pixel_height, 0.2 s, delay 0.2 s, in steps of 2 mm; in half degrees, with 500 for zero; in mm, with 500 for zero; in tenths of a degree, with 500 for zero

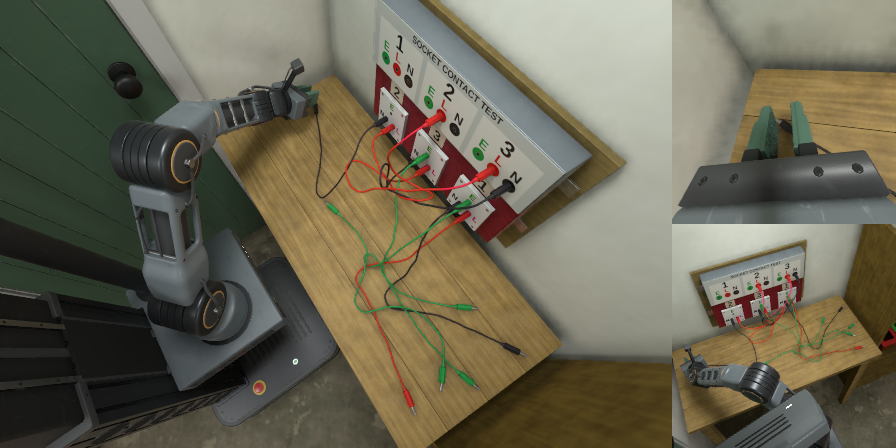R -121 709 656, 60 50 63, 73 -1 -69, 19. Base. Camera 1541, -7 93 36, 100 7 0

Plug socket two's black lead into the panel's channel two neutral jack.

R310096411500500500500 B500500500
